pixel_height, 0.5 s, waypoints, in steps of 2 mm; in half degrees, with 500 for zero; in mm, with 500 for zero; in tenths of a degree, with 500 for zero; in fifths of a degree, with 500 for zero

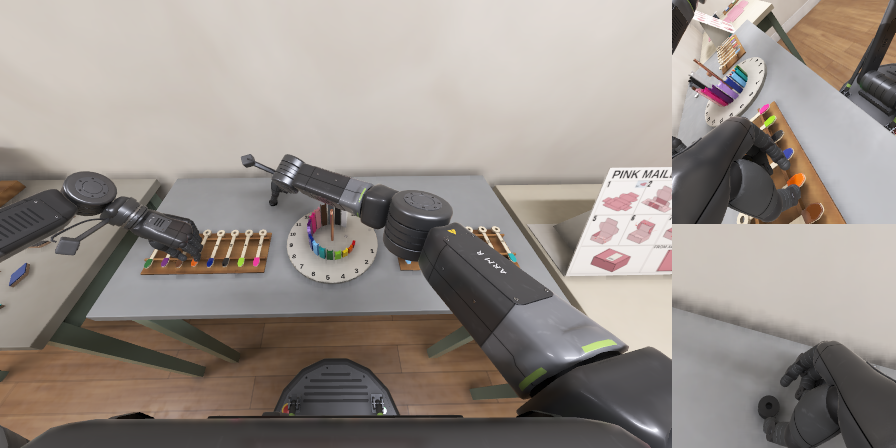R -195 501 532, -43 90 3, 6 0 100, 25, tips 15 19 124, 15 74 125, 6 44 74, -10 40 66, -21 39 60. L -368 491 293, 0 100 0, -100 0 6, 9, tips 15 -30 124, 15 -64 125, 6 -44 74, -10 -40 66, -21 -39 60. Base. Head 0 49. Camera 1389, 0 77 63, 100 0 0

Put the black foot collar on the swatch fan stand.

R272199433500500500501t500499500i500500500m500500500r500500500l501500500 L188256449t500500500i499500500m500500500r500500500l500500500 B500500500 E500499
